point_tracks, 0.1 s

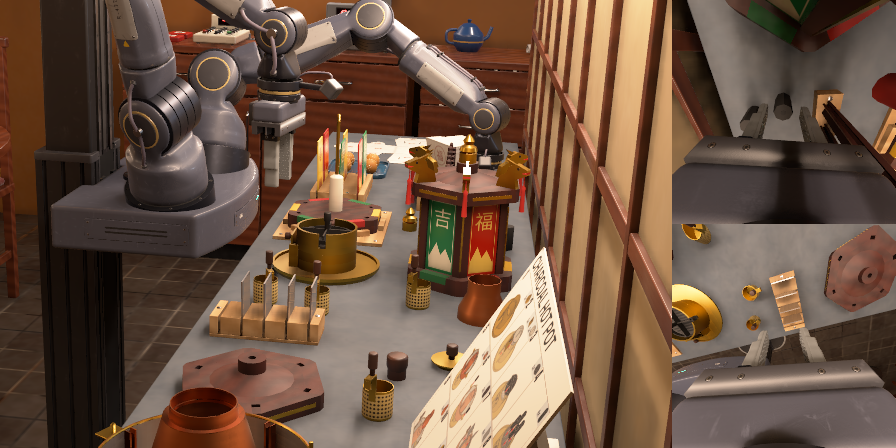R -91 -76 1625, -4 96 28, -31 26 -91, 44. L 298 -1 2136, -4 96 28, -96 -11 24, 46. Base. Camera 651, 4 -96 -28
0: (278.7, 98.1, 1.591)
1: (284.4, 169.8, 1.654)
2: (269.6, 178.7, 1.596)
10: (484.7, 165.7, 2.102)
11: (464.0, 220.8, 2.144)
12: (495.8, 224.4, 2.128)
base: (0.000, 0.000, 0.000)

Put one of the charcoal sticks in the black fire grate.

0: (278.5, 98.0, 1.591)
1: (284.3, 169.7, 1.654)
2: (269.4, 178.6, 1.596)
10: (484.2, 173.0, 2.107)
11: (463.7, 227.9, 2.148)
12: (495.4, 231.5, 2.132)
